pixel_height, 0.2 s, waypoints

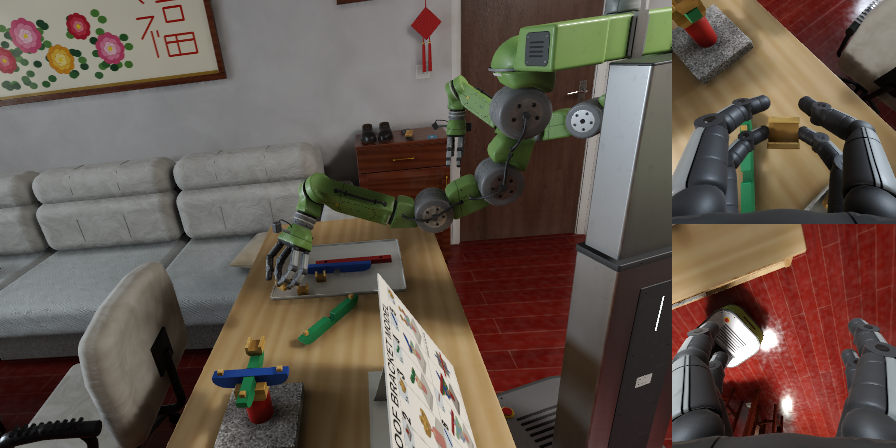R 404 456 1537, -4 100 0, 34 2 94, 126, tips 18 -74 147, 18 74 147, -18 74 147, -18 -74 147. L -210 543 918, -47 77 -44, -69 -1 72, 28, tips 18 22 147, 18 -22 147, -18 -23 147, -18 23 147. Base. Camera 705, -5 40 91, 99 12 0

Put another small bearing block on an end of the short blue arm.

R454157249500500500500 L278288173499482499501t500500500i500500500m500511497r500488496 B500500500
